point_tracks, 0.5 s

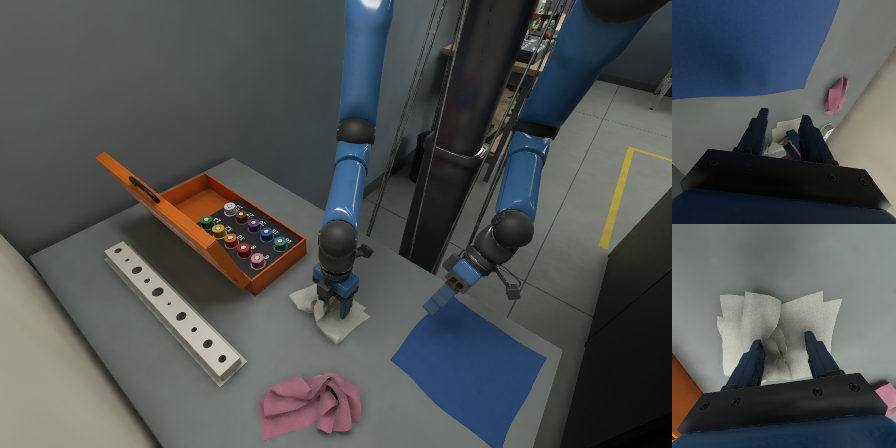R -5 193 781, -4 73 68, 77 46 -45, 56. L 214 176 709, -58 74 33, -50 0 -87, 44. Base. Camera 701, 4 -73 -69
0: (334.9, 272.0, 0.699)
1: (321.1, 294.4, 0.798)
2: (345.4, 312.5, 0.764)
10: (472.7, 265.2, 0.669)
11: (429.5, 307.0, 0.681)
12: (436.5, 300.7, 0.736)
base: (0.000, 0.000, 0.000)

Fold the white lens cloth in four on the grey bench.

0: (333.9, 261.9, 0.678)
1: (319.0, 286.6, 0.776)
2: (345.6, 303.1, 0.746)
10: (468.4, 266.7, 0.660)
11: (426.4, 310.1, 0.678)
12: (434.4, 302.1, 0.732)
